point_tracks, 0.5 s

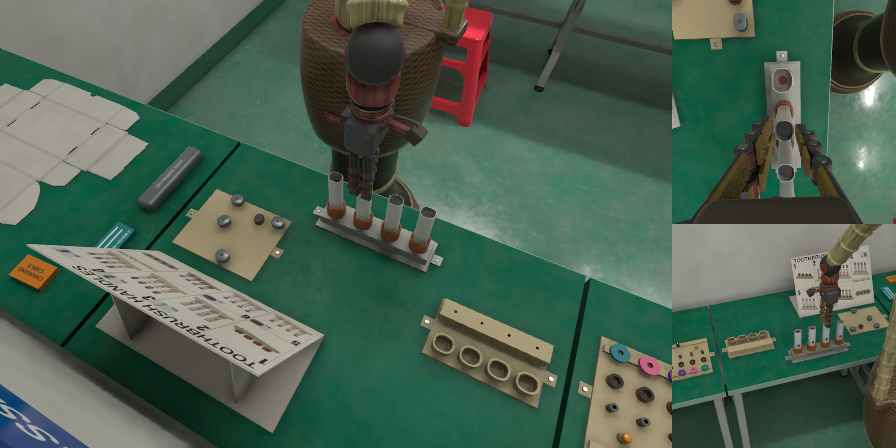R 57 -82 783, 1 54 84, 45 -75 48, 30. Base. Camera 787, -2 -55 -84
0: (367.7, 136.1, 0.682)
1: (358.9, 189.9, 0.771)
2: (369.6, 171.9, 0.795)
base: (0.000, 0.000, 0.000)

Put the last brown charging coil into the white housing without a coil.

0: (347.7, 121.3, 0.659)
1: (342.8, 179.1, 0.748)
2: (350.6, 159.7, 0.773)
